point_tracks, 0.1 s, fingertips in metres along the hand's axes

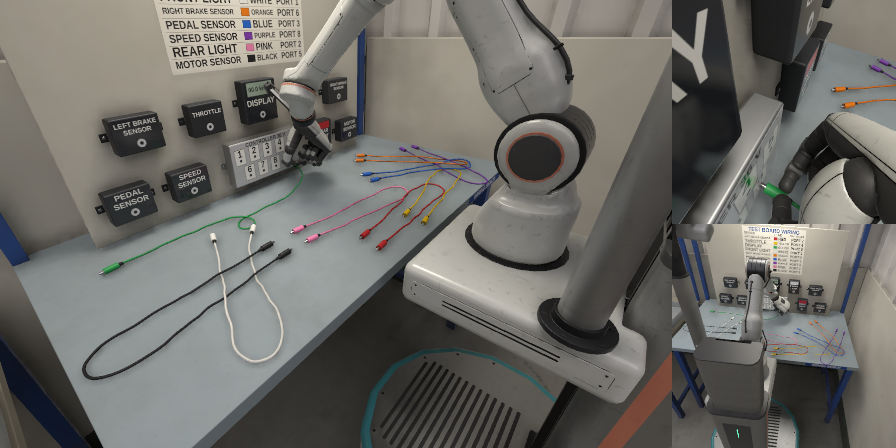R -132 -180 1039, -42 74 52, 60 -21 78, 0, tips 26 52 154, 26 77 157, 9 65 89, -15 62 80, -31 59 72. Base. Camera 422, -2 -86 -52
0: (307.7, 132.8, 0.976)
1: (291.2, 166.5, 1.031)
2: (295.6, 166.0, 1.047)
3 thumb: (0.026, 0.052, 0.154)
4 index: (0.026, 0.077, 0.157)
5 middle: (0.009, 0.065, 0.089)
6 ring: (-0.015, 0.062, 0.080)
7 little: (-0.031, 0.059, 0.072)
base: (0.000, 0.000, 0.000)

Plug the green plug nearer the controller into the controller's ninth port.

0: (307.2, 132.2, 0.977)
1: (290.7, 165.9, 1.032)
2: (295.1, 165.5, 1.047)
3 thumb: (0.028, 0.065, 0.148)
4 index: (0.029, 0.065, 0.151)
6 ring: (-0.014, 0.062, 0.078)
